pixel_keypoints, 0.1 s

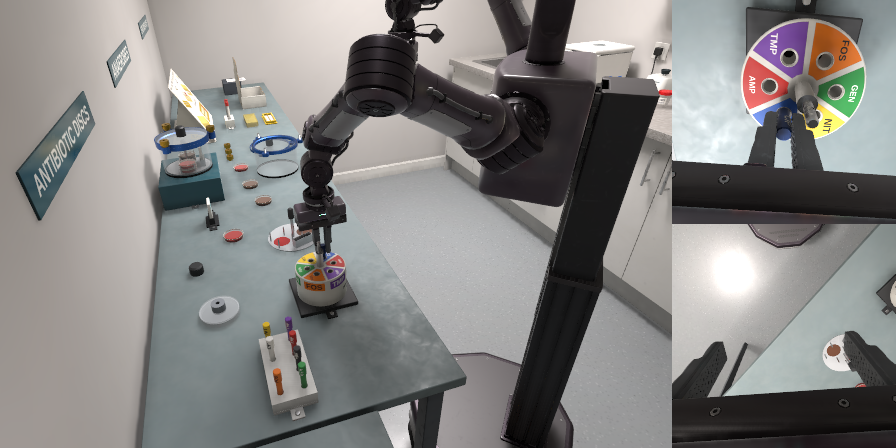R 165 -331 1092, 4 85 53, -47 48 -74, 110. L -31 57 1015, 5 84 54, -96 20 -22, 12. Base. Camera 695, -4 -85 -53

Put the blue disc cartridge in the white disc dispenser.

R565232500 L482471500477539499494533501 B500500500
